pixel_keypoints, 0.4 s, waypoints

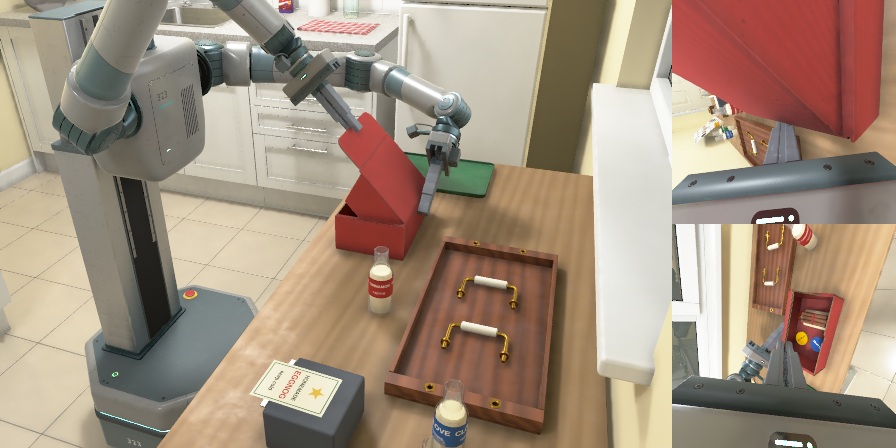R 39 -211 1294, 65 74 15, -67 47 57, 3. L 199 -33 1336, -31 91 -28, 23 35 91, 0. Base. Camera 714, -1 -86 -50

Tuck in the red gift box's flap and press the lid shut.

R473309515517357504513365502 L600407500 B500500500
